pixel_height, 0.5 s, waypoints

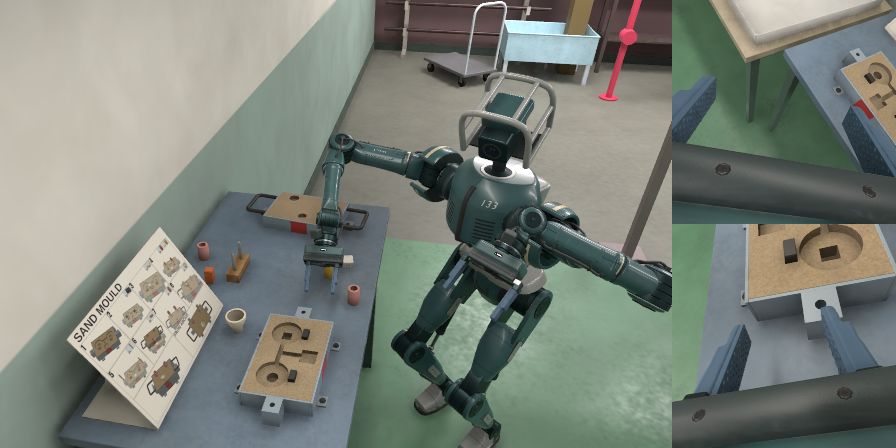R -40 969 1119, -11 55 -83, -99 0 13, 62. L 287 743 824, -62 57 -54, -66 0 75, 110. Base. Camera 1067, 0 56 83, 100 -1 0

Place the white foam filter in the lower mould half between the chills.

R337247102503488500500 L470298325500500500500 B500500500
